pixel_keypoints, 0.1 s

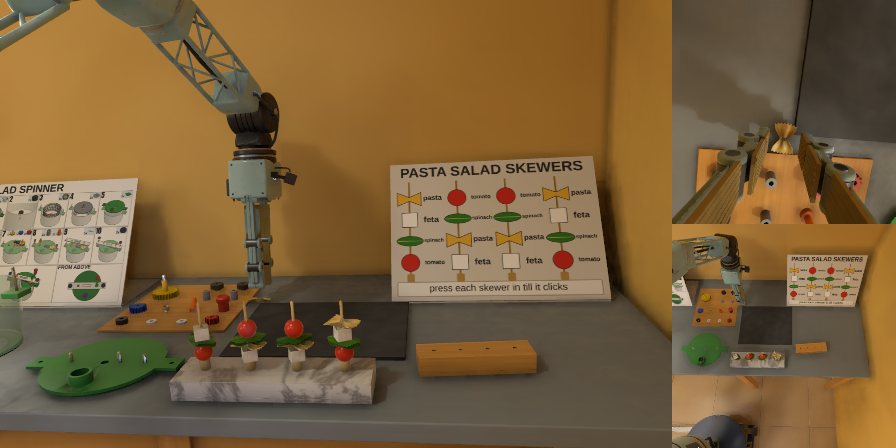R -161 108 1186, 4 100 5, -17 6 -98, 39. Base. Camera 404, -6 -98 -21

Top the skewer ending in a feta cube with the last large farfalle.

R424499512430582503422584503 B500500500
